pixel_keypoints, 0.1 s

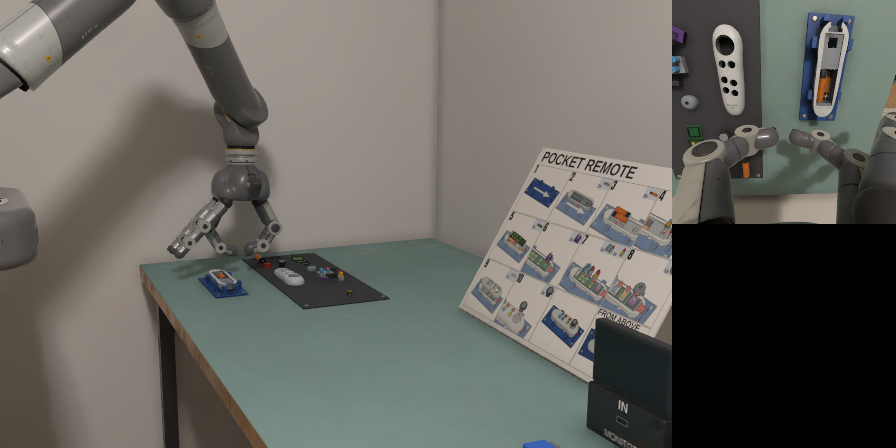R -185 58 1631, -1 99 11, -93 2 -36, 12, tips 0 -19 158, 30 125 157, 0 17 160, -30 124 157. Camera 404, -1 -98 -19

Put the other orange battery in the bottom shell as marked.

R415447527423535530405536529t500500500i500500500m500500500r500500500
